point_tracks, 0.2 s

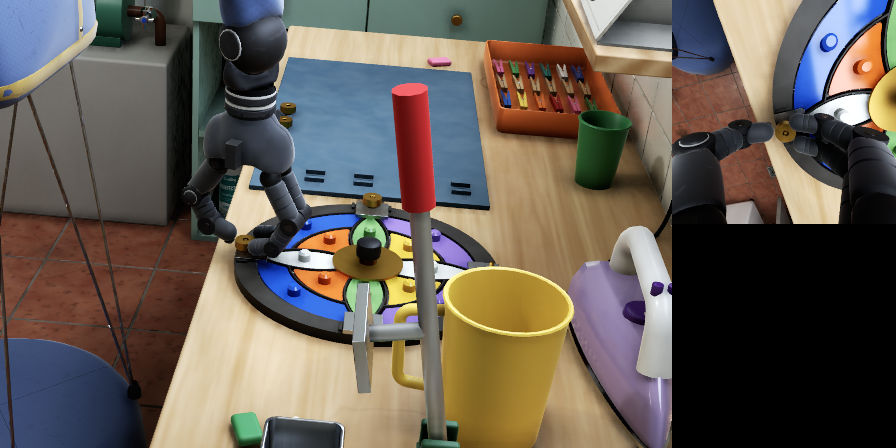R -113 24 1366, -8 88 46, 93 23 -29, 20, tips 0 -24 158, 15 15 157, -15 22 160. Base. Camera 1522, 7 -89 -46
0: (247.3, 154.3, 1.310)
1: (229.0, 238.9, 1.372)
2: (258.3, 246.6, 1.360)
3: (0.000, -0.024, 0.158)
4: (0.015, 0.015, 0.157)
5: (-0.015, 0.022, 0.160)
base: (0.000, 0.000, 0.000)

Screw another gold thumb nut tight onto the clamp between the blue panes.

0: (247.2, 155.3, 1.308)
1: (227.7, 239.7, 1.370)
2: (259.4, 248.0, 1.357)
4: (0.015, 0.022, 0.160)
